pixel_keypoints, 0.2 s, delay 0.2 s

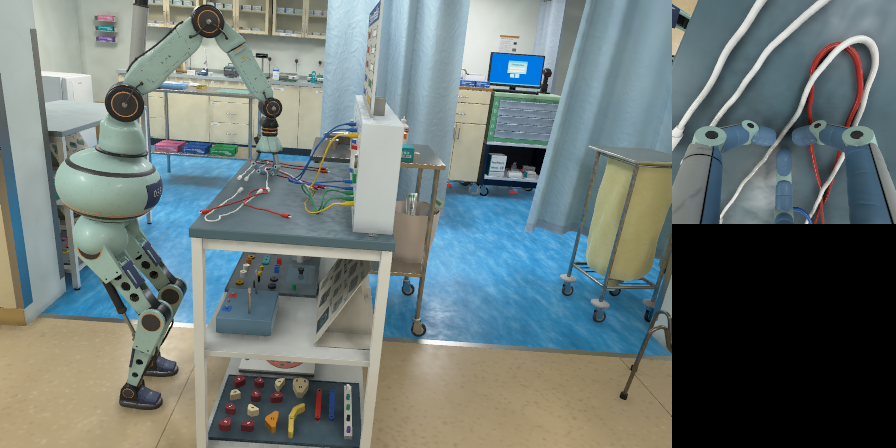R -253 -185 1910, -6 94 33, 98 0 18, 20, tips 0 -18 133, 16 9 132, -15 9 133. Base. Camera 1336, 7 -94 -33

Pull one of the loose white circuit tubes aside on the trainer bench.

R433381501425428501439428502i500501500m499500500
